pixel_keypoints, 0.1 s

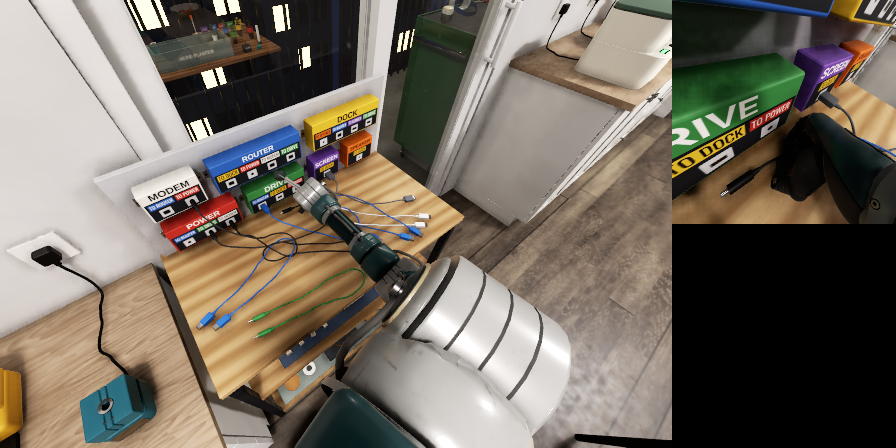R -99 -63 909, -35 46 81, 42 -70 58, 12, tips 17 28 106, 17 66 108, 7 43 74, -10 40 66, -21 39 59. Base. Head -52 52. Camera 672, 0 -62 -79

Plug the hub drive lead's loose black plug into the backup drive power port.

R480439500466477496473465503t500500500i500500500m500500499r500500501l499500500 B500500500
